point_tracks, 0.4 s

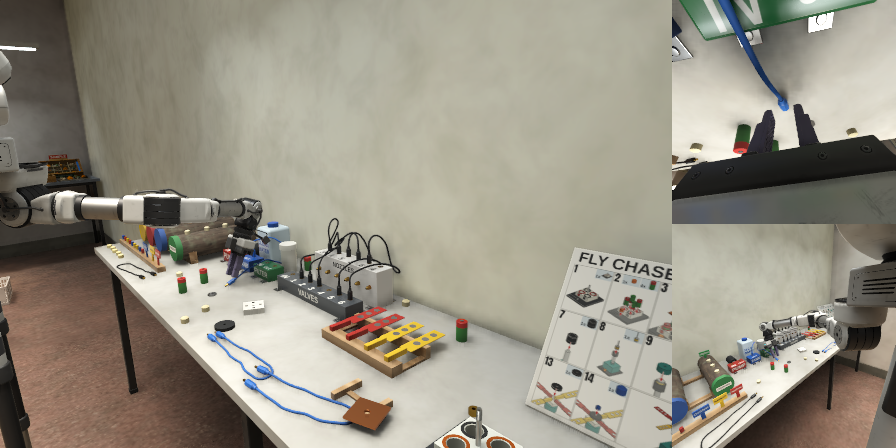R -346 163 1454, -26 97 -5, 65 14 -74, 28. Base. Camera 504, -4 -97 -22
0: (241.1, 237.0, 1.459)
1: (228.1, 270.2, 1.471)
2: (234.9, 273.3, 1.436)
base: (0.000, 0.000, 0.000)

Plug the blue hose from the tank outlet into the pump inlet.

0: (240.4, 242.8, 1.462)
1: (227.8, 275.9, 1.474)
2: (234.7, 279.1, 1.439)
